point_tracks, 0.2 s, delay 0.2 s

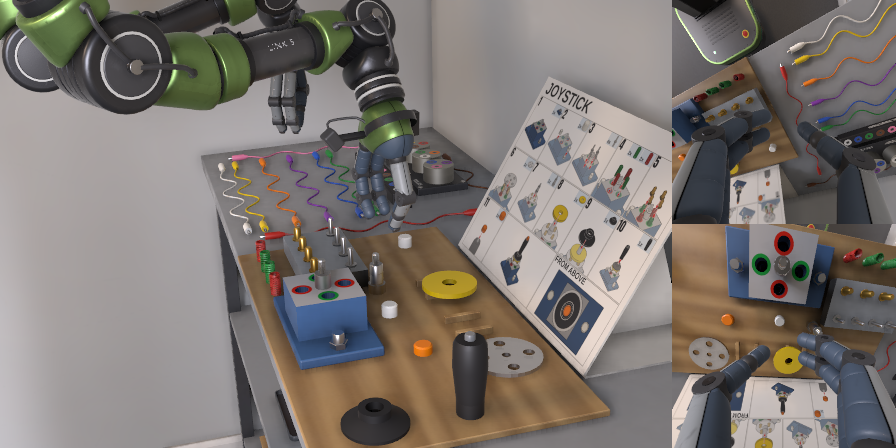R 65 -15 1203, 2 90 44, -45 -39 81, 30, tips 0 -24 146, 12 23 147, -12 23 147. L -69 -168 1487, 4 95 31, 28 -31 91, 29, tips 0 24 146, 12 -23 146, -12 -23 146. Base. Camera 601, -6 -93 -37
0: (384.6, 125.0, 1.150)
1: (394.0, 218.4, 1.183)
2: (375.4, 204.2, 1.223)
3: (0.000, -0.024, 0.146)
4: (0.012, 0.023, 0.147)
5: (-0.012, 0.023, 0.147)
10: (288.4, 45.0, 1.449)
11: (297.4, 116.5, 1.509)
12: (287.5, 122.8, 1.464)
13: (0.000, 0.024, 0.146)
14: (0.012, -0.023, 0.146)
15: (-0.012, -0.023, 0.146)
base: (0.000, 0.000, 0.000)

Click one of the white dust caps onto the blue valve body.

0: (386.5, 132.4, 1.153)
1: (395.8, 225.4, 1.186)
2: (377.0, 210.9, 1.226)
10: (290.0, 50.5, 1.452)
11: (299.0, 121.6, 1.512)
12: (289.1, 128.1, 1.467)
13: (0.000, 0.024, 0.145)
